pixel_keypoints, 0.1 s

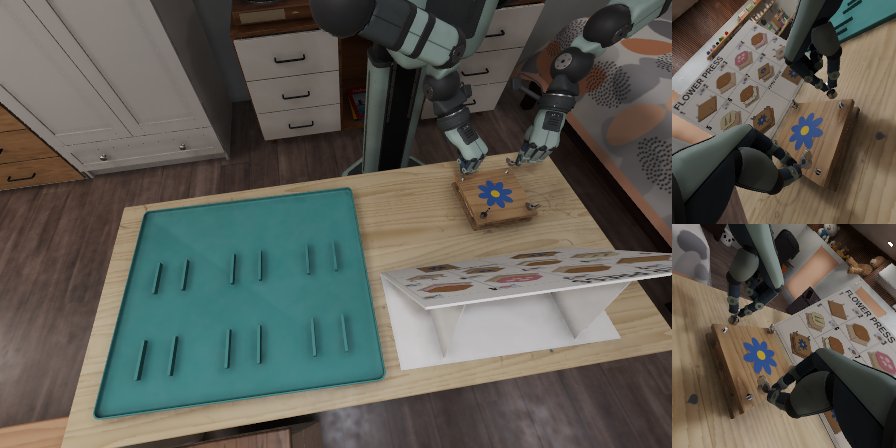R 300 -124 692, 15 57 81, 57 62 -54, 0, tips 13 32 104, 14 43 105, 6 38 53, -8 36 47. L 430 -146 700, -3 57 82, 28 -78 56, 0, tips 14 -32 104, 15 -43 105, 6 -38 53, -8 -36 47. Base. Camera 619, -4 -52 -85

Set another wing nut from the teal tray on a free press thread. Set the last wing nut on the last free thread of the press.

R640355506624415505630422505t502510496i502489496m500500500r500500500 L714340503681402503682410503t502491497i501510496m500500500r500500500 B500500500
